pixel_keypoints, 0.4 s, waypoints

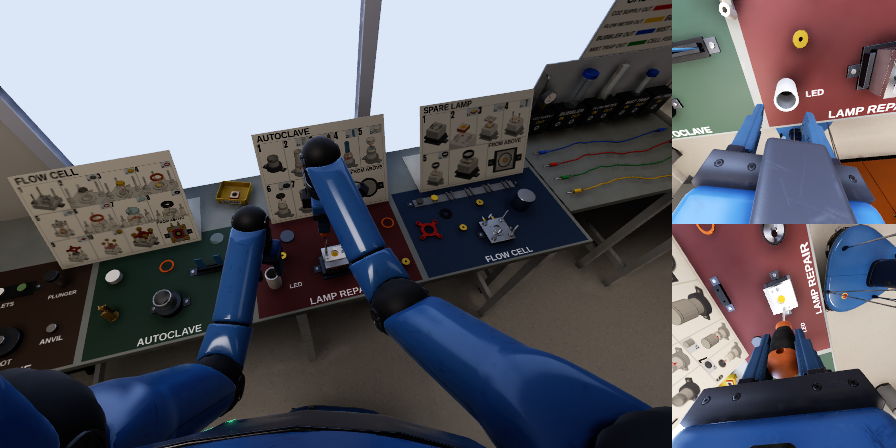R -31 -5 813, 0 57 82, 8 82 -57, 31. L -187 123 886, -1 57 82, 99 9 -5, 56. Base. Camera 910, 0 -57 -82

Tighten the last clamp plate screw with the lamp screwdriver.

R485450499485492487488501511 L423532500 B500500500
